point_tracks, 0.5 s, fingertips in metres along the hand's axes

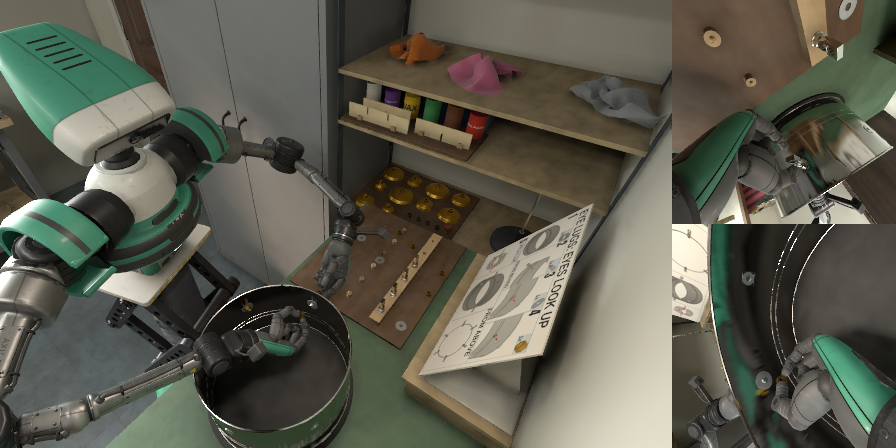R -79 208 847, 46 -60 66, 52 78 34, 3, tips 18 34 106, 19 57 108, 7 45 63, -10 43 56, -22 41 51. L -26 158 904, -44 48 -76, -1 -85 -53, 14, tips 15 -26 124, 15 -67 125, 6 -44 74, -10 -40 66, -21 -39 59. Base. Camera 833, 0 -73 -68
0: (271.2, 356.8, 0.768)
1: (298.2, 309.9, 0.843)
2: (303.6, 316.7, 0.851)
3 thumb: (0.018, 0.034, 0.106)
4 index: (0.019, 0.057, 0.108)
5 middle: (0.007, 0.045, 0.063)
6 ring: (-0.010, 0.043, 0.056)
7 little: (-0.022, 0.041, 0.051)
10: (344.7, 260.1, 0.995)
11: (324.2, 282.1, 0.895)
12: (324.5, 292.4, 0.913)
13 thumb: (0.015, -0.026, 0.124)
14 index: (0.015, -0.067, 0.125)
15 middle: (0.006, -0.044, 0.074)
16 ring: (-0.010, -0.040, 0.066)
17 little: (-0.021, -0.039, 0.059)
base: (0.000, 0.000, 0.000)

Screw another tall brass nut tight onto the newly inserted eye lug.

0: (271.1, 356.8, 0.768)
1: (298.5, 310.2, 0.844)
2: (303.3, 316.3, 0.851)
3 thumb: (0.018, 0.040, 0.103)
4 index: (0.020, 0.051, 0.104)
5 middle: (0.007, 0.045, 0.062)
7 little: (-0.021, 0.041, 0.051)
10: (340.6, 266.4, 0.989)
11: (320.4, 286.7, 0.885)
12: (321.3, 297.6, 0.900)
13 thumb: (0.015, -0.027, 0.124)
14 index: (0.015, -0.066, 0.126)
15 middle: (0.006, -0.044, 0.075)
16 ring: (-0.010, -0.041, 0.066)
17 little: (-0.021, -0.039, 0.060)
